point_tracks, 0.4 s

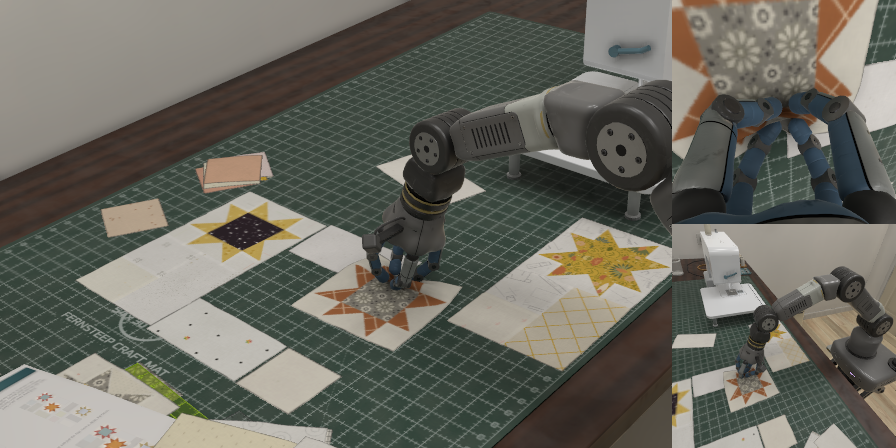R 78 67 1448, -22 71 67, 0 -68 73, 13, tips 0 -12 122, 15 0 124, 0 15 124, -12 0 122. Camera 807, -5 -86 -50
0: (420.4, 207.7, 1.369)
1: (395.8, 283.9, 1.436)
2: (394.7, 265.7, 1.460)
3: (0.000, -0.012, 0.122)
4: (0.015, 0.000, 0.124)
5: (0.000, 0.015, 0.124)
6: (-0.012, 0.000, 0.122)

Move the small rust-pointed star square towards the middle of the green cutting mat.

0: (422.2, 213.1, 1.369)
1: (397.7, 285.6, 1.442)
2: (397.0, 274.4, 1.456)
3: (0.000, -0.008, 0.123)
4: (0.005, 0.000, 0.123)
5: (0.000, 0.005, 0.123)
6: (-0.009, 0.000, 0.123)
